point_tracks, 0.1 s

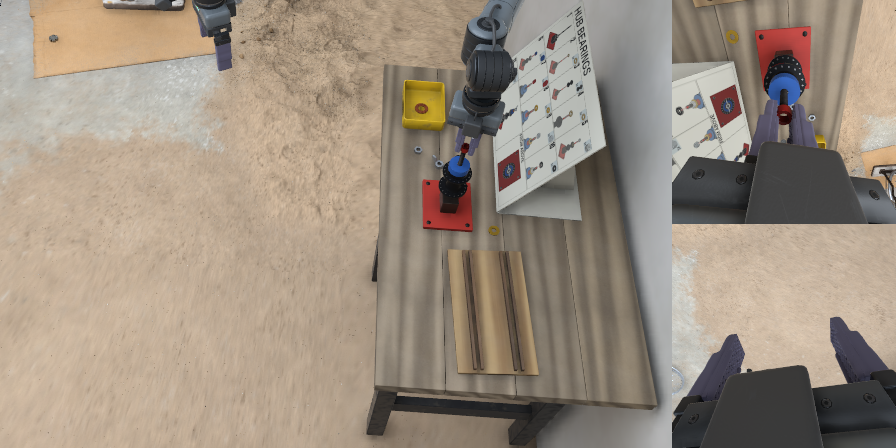R -246 -363 1472, -5 54 84, 42 78 -47, 94. L 260 -157 1436, -4 53 84, -95 -28 13, 16. Base. Camera 2153, 5 -54 -84
0: (208.8, -1.0, 1.371)
1: (205.5, 27.8, 1.499)
2: (224.3, 64.6, 1.445)
10: (477.7, 103.9, 1.335)
11: (456.3, 142.0, 1.438)
12: (473.7, 146.7, 1.434)
base: (0.000, 0.000, 0.000)

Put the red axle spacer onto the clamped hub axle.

10: (477.5, 104.6, 1.336)
11: (459.8, 143.6, 1.439)
12: (469.7, 146.3, 1.437)
